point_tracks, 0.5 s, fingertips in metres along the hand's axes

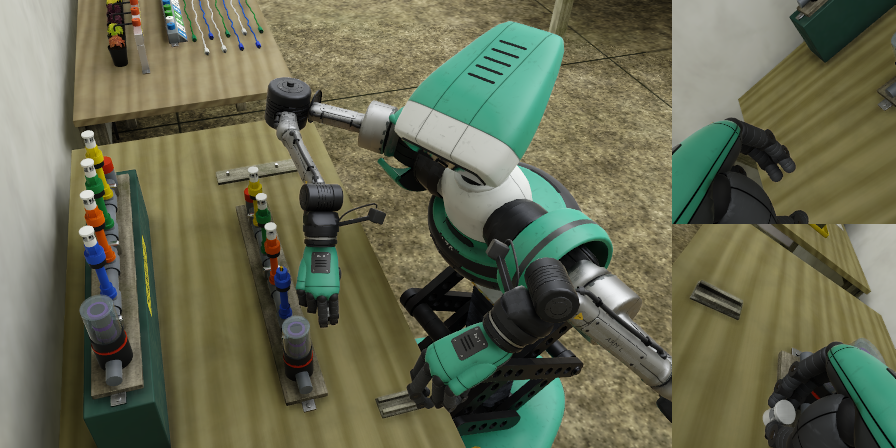R -13 169 1207, 1 77 64, -3 64 -77, 10, tips 15 34 124, 23 59 125, 6 59 125, -10 40 59, -21 40 54. L 149 229 880, 1 74 67, 97 -16 16, 35, tips 15 -22 124, 24 -72 125, 6 -72 125, -10 -40 66, -22 -39 59. Base. Camera 1001, -1 -75 -67
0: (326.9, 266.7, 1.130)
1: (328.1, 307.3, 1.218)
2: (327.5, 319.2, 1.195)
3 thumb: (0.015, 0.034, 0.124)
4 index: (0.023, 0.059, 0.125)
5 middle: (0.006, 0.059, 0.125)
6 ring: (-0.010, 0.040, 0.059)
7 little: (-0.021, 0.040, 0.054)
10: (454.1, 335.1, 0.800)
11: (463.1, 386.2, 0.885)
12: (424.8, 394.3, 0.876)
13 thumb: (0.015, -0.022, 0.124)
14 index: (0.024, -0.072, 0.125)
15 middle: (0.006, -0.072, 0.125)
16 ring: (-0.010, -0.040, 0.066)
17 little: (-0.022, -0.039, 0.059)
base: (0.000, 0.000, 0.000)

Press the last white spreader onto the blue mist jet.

0: (297.6, 216.6, 1.067)
1: (301.4, 264.5, 1.152)
2: (300.7, 272.4, 1.137)
3 thumb: (0.016, 0.045, 0.121)
4 index: (0.022, 0.054, 0.123)
5 middle: (0.006, 0.054, 0.123)
6 ring: (-0.010, 0.041, 0.057)
7 little: (-0.021, 0.041, 0.051)
10: (454.1, 335.2, 0.801)
11: (463.2, 386.2, 0.885)
12: (424.7, 394.4, 0.876)
13 thumb: (0.015, -0.021, 0.124)
14 index: (0.024, -0.073, 0.125)
15 middle: (0.006, -0.072, 0.126)
16 ring: (-0.010, -0.040, 0.065)
17 little: (-0.021, -0.039, 0.059)
